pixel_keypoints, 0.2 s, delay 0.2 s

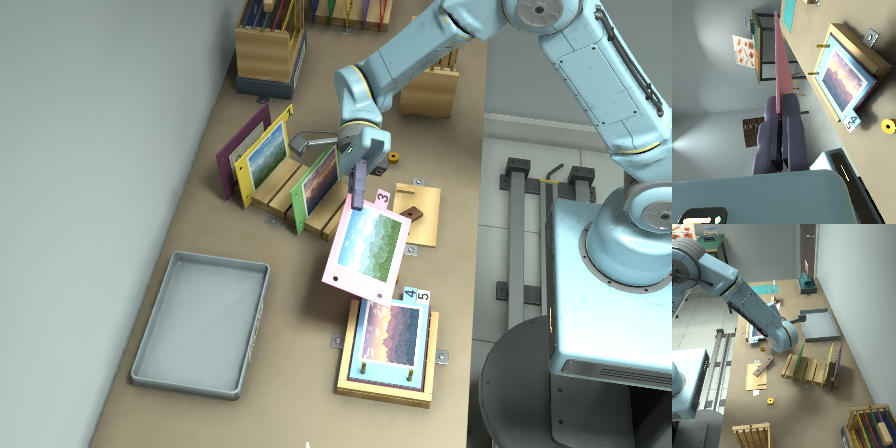R 29 -30 1142, -7 92 -39, -33 35 88, 2. Camera 1859, 3 -62 -78

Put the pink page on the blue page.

R529449519533550515532557512
